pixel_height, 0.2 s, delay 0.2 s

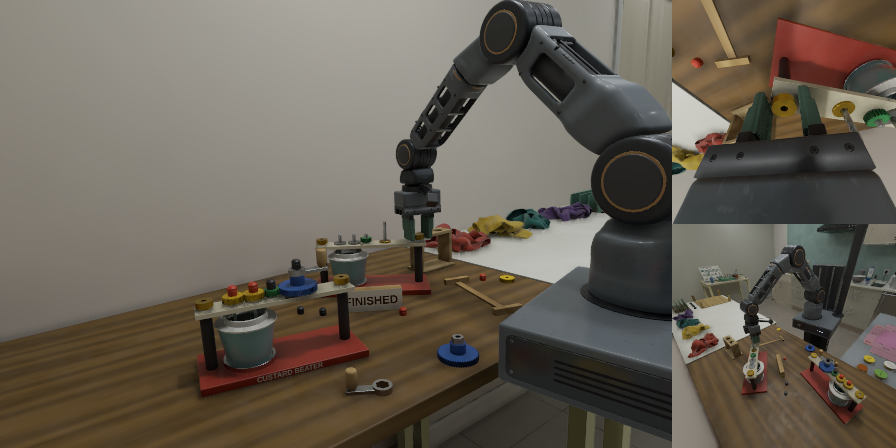R 182 231 999, 0 100 0, -95 0 -30, 34. Base. Camera 365, -1 19 98, 100 6 0

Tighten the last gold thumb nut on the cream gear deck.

R417233135500501500483 B500500500
